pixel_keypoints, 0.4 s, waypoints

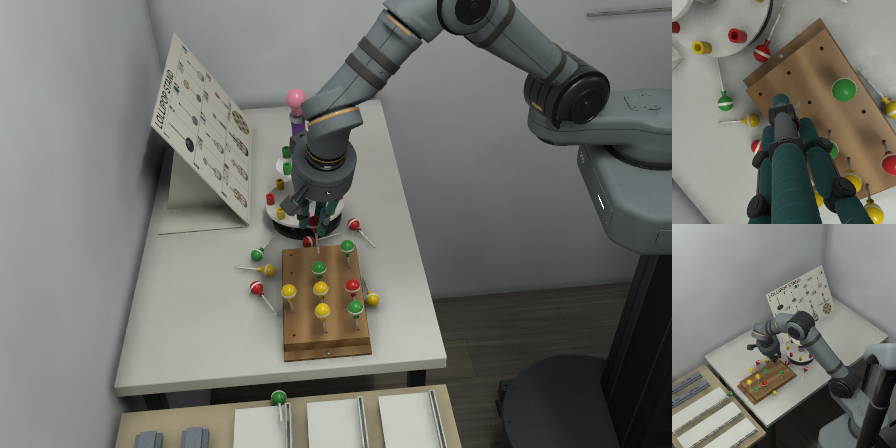R -38 -5 1225, -11 52 85, 98 -7 17, 24. Base. Camera 906, -4 -77 -63

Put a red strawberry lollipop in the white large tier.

R467400532460450538479455529 B500500500
